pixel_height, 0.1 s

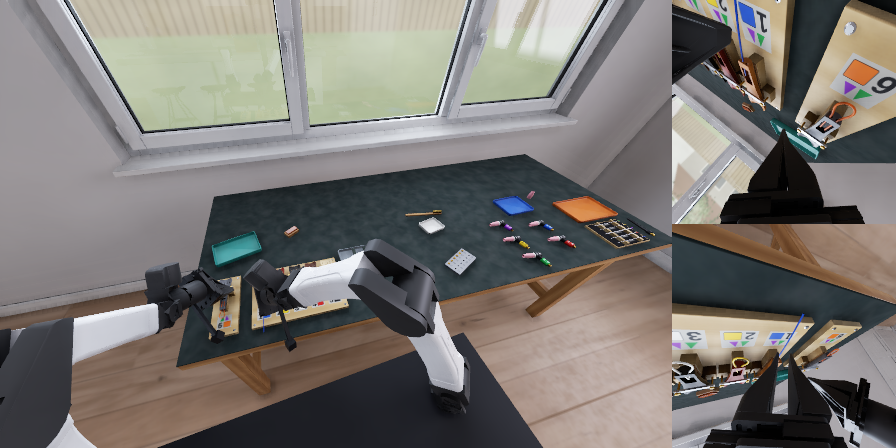R -212 660 316, -54 75 38, -79 -31 -52, 14. L -323 637 368, 21 60 77, -71 64 -31, 0. Camera 710, 0 69 72, 100 0 0

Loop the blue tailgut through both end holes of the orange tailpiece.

R264310052509469494500
